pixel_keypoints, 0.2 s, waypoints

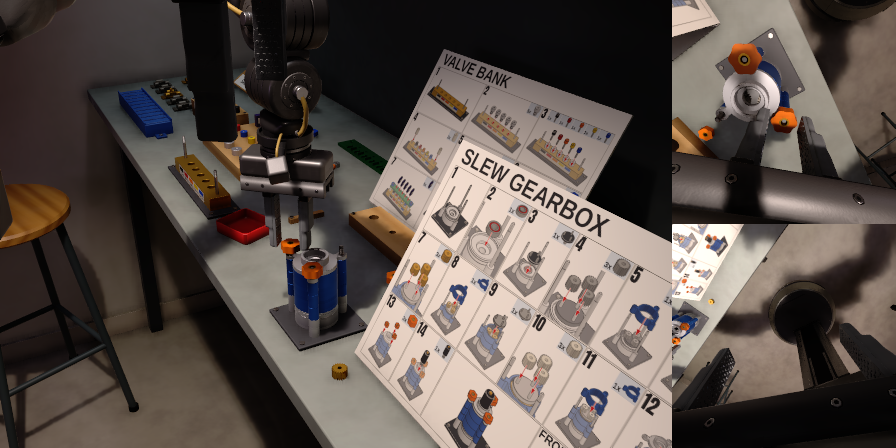R -54 -84 434, 1 89 46, -16 45 -88, 110. L -61 18 946, 2 89 46, -96 -11 25, 31. Camera 567, -1 -89 -46

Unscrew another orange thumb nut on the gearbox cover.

R395076500 L450393500440511508469527492
